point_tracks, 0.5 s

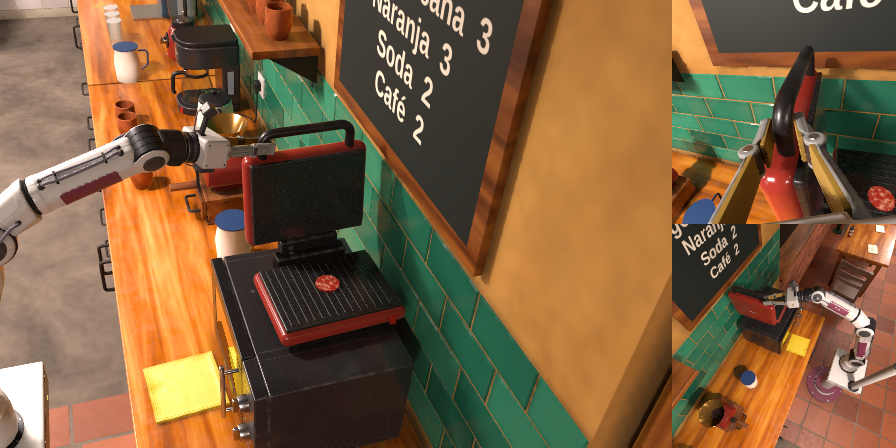R -160 -171 1519, 73 -9 68, 65 41 -64, 24. Camera 1395, 7 -80 -60
0: (215.5, 146.0, 1.438)
1: (256.1, 141.8, 1.533)
2: (267.7, 148.6, 1.505)

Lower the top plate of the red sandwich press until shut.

0: (223.8, 169.6, 1.385)
1: (272.3, 161.8, 1.463)
2: (278.8, 172.3, 1.445)
